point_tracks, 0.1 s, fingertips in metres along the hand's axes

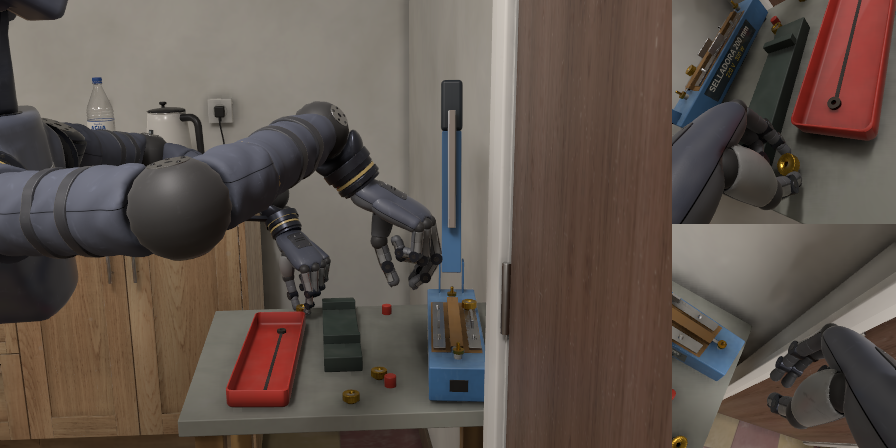R 89 69 1053, 2 97 24, 99 0 -10, 11, tips 15 34 125, 23 59 125, 7 60 126, -10 40 66, -21 39 60. L -63 150 1478, 4 98 22, -63 -14 76, 9, tips 15 -30 124, 15 -64 125, 6 -44 67, -10 -40 60, -21 -40 54. Base. Camera 525, -2 -97 -24
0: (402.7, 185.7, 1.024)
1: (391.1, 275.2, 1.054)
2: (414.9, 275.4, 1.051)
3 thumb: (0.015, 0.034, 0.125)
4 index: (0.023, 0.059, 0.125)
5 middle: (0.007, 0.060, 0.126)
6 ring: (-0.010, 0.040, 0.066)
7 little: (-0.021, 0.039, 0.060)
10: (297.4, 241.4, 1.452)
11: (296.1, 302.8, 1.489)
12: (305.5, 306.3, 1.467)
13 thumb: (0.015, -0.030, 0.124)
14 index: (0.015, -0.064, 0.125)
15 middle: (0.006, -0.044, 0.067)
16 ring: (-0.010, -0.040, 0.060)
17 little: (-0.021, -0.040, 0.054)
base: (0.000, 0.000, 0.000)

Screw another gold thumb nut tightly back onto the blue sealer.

0: (402.6, 185.8, 1.024)
1: (391.1, 275.3, 1.054)
2: (414.8, 275.5, 1.051)
4 index: (0.024, 0.059, 0.125)
5 middle: (0.007, 0.061, 0.126)
6 ring: (-0.010, 0.041, 0.066)
10: (299.8, 227.5, 1.443)
11: (299.8, 290.1, 1.476)
12: (306.6, 292.3, 1.461)
13 thumb: (0.016, -0.036, 0.122)
14 index: (0.016, -0.059, 0.124)
15 middle: (0.006, -0.044, 0.066)
16 ring: (-0.010, -0.041, 0.059)
17 little: (-0.021, -0.040, 0.053)
